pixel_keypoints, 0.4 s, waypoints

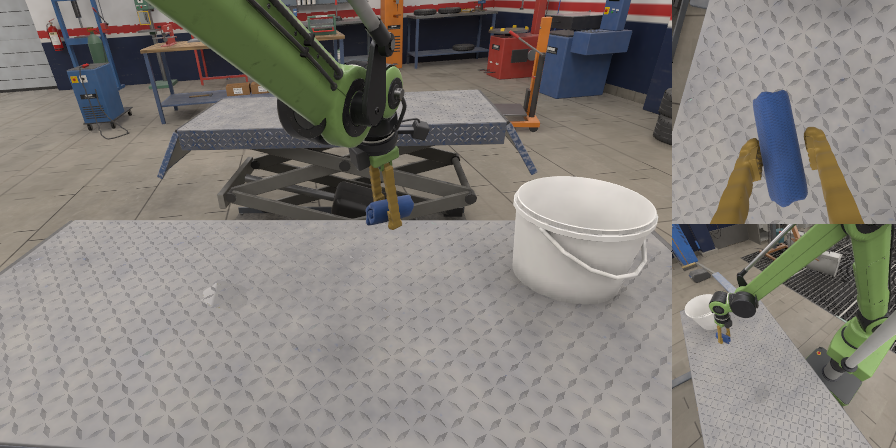R 96 -22 783, 19 68 71, 43 59 -68, 39. Camera 1340, -6 -87 -49

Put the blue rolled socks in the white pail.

R626355469624426467633451471
